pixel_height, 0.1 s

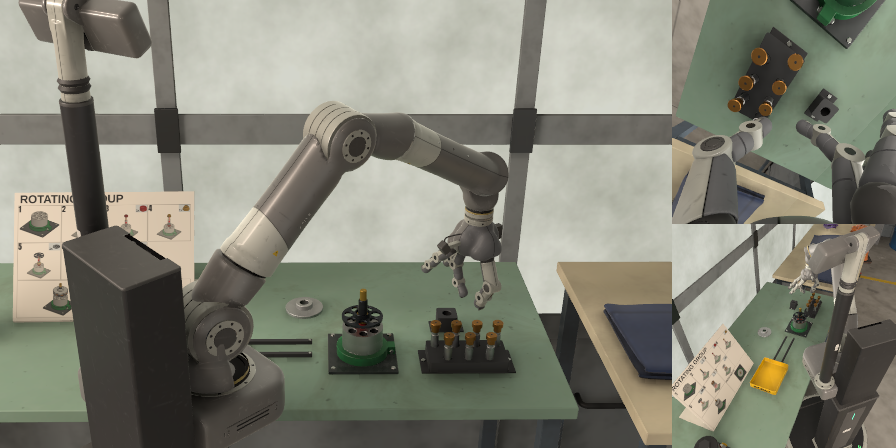R 300 947 1610, -1 100 0, -52 0 86, 32, tips 0 -29 176, 30 125 157, 0 27 178, -30 125 157. Camera 1088, 0 44 90, 100 -1 0

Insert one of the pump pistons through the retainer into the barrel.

R489300134500502499499t500500500i500500500m500500500r500500500
